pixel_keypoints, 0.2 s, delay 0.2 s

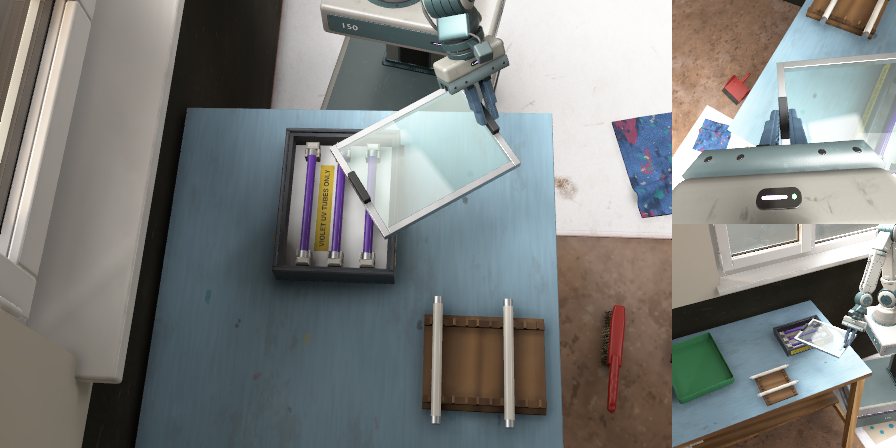R 257 -187 1411, 36 79 50, -88 47 -11, 13. Camera 1381, -9 -38 -92

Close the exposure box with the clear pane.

R631251494649346492638352494
